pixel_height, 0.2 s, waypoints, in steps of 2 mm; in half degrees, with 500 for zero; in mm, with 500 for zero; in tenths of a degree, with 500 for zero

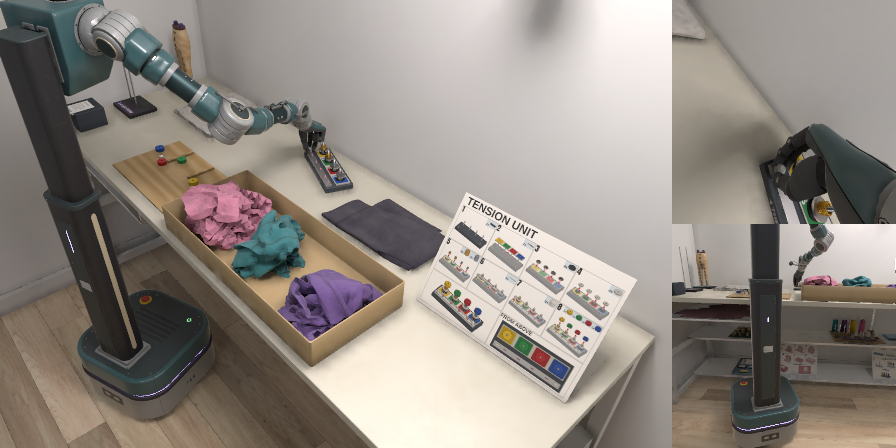R -93 983 1743, 0 100 0, 48 0 88, 6, tips 15 35 124, 24 56 125, 6 56 125, -10 43 56, -22 42 51. Base. Camera 1827, 0 60 80, 100 0 0

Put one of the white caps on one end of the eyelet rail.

R309147422499500500501t500499500i500501500m500501500r500500500l500500500 B500500500
